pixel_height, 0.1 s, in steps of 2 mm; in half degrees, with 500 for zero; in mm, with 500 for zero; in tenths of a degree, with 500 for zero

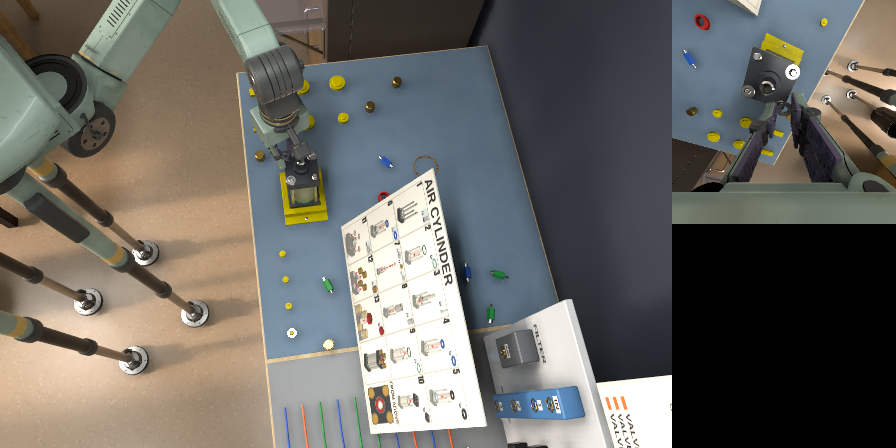R -76 928 463, -1 100 -1, -86 -1 -51, 18. Base. Camera 1938, 2 95 33, 100 -2 0

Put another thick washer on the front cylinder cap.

R286150503501498499494 B500500500
